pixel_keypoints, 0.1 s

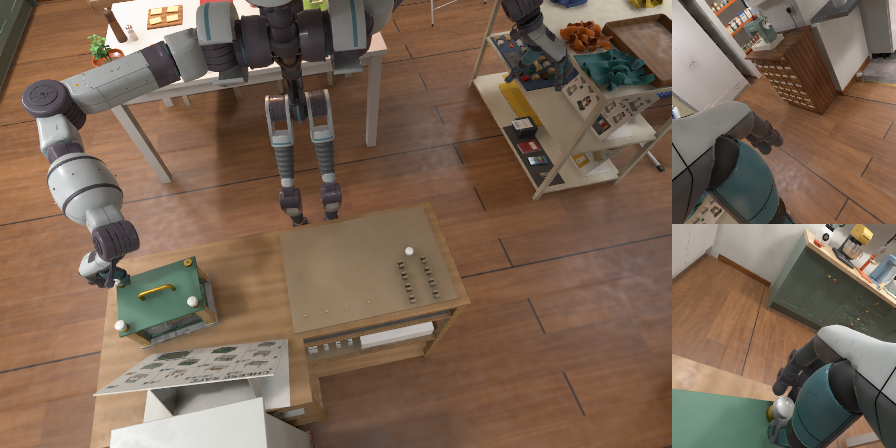R -643 165 1127, 4 50 86, -100 -3 7, 29, tips 22 32 153, 34 82 155, 9 82 155. L 604 -436 1171, 5 51 86, -96 -21 18, 119, tips 22 14 152, 30 -130 154, 6 -130 154. Base. Camera 1210, -4 -52 -86

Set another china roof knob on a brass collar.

R257556501291577506271588495t500498500i500503500m500504500 L713232500672281500720291500 B500500500
